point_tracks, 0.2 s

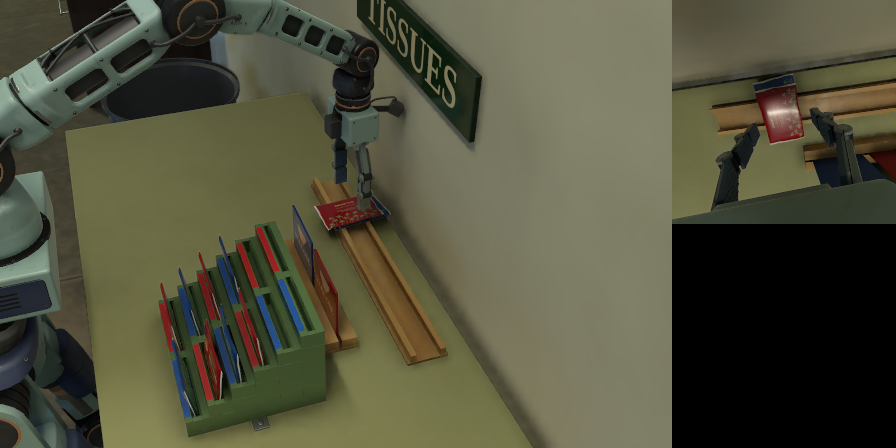R 31 -71 1532, 0 80 60, 43 54 -72, 89. Base. Camera 971, -1 -79 -61
0: (351.6, 132.9, 1.460)
1: (338.7, 172.7, 1.571)
2: (363.6, 201.3, 1.492)
base: (0.000, 0.000, 0.000)

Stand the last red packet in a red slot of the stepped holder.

0: (352.2, 135.0, 1.467)
1: (340.1, 174.0, 1.579)
2: (364.3, 202.9, 1.500)
